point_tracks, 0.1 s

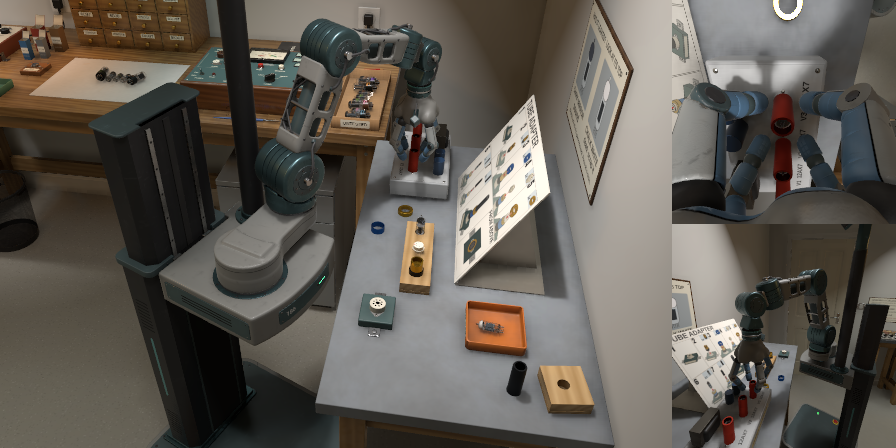R 200 -190 1585, 1 79 62, -58 -50 65, 51, tips 0 -35 157, 35 0 157, 0 34 157, -35 0 157. Base. Camera 942, -1 -79 -61
0: (416.3, 106.7, 1.512)
1: (422.0, 154.8, 1.563)
2: (403.9, 143.2, 1.608)
3: (0.000, -0.035, 0.157)
4: (0.035, 0.000, 0.157)
5: (0.000, 0.034, 0.157)
6: (-0.035, 0.000, 0.157)
base: (0.000, 0.000, 0.000)

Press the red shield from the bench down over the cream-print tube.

0: (415.0, 93.3, 1.481)
1: (422.4, 142.9, 1.532)
2: (402.4, 130.3, 1.582)
3: (0.000, -0.039, 0.157)
4: (0.039, 0.000, 0.157)
5: (0.000, 0.039, 0.157)
6: (-0.040, 0.000, 0.157)
